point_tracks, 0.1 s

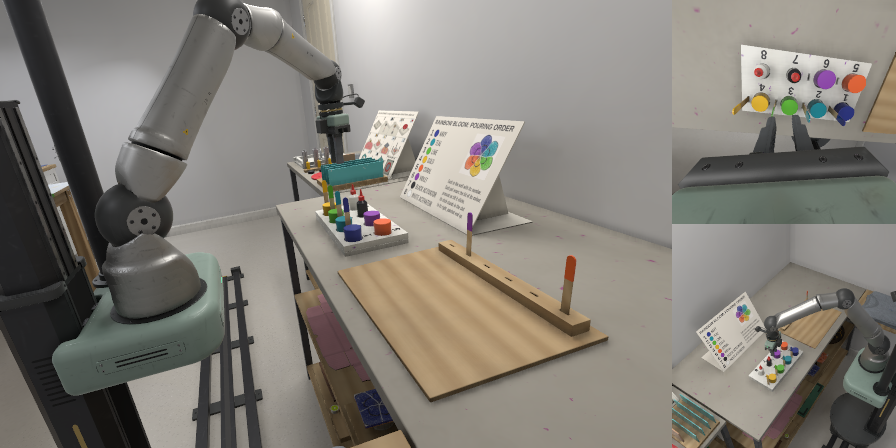R 3 -185 1066, 12 94 32, 46 23 -86, 23. Base. Camera 383, -11 -94 -33
0: (330.8, 114.2, 1.028)
1: (332.7, 157.3, 1.084)
2: (339.6, 158.5, 1.048)
base: (0.000, 0.000, 0.000)

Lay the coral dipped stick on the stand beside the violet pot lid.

0: (341.2, 115.5, 0.984)
1: (342.0, 160.4, 1.040)
2: (351.0, 161.4, 1.005)
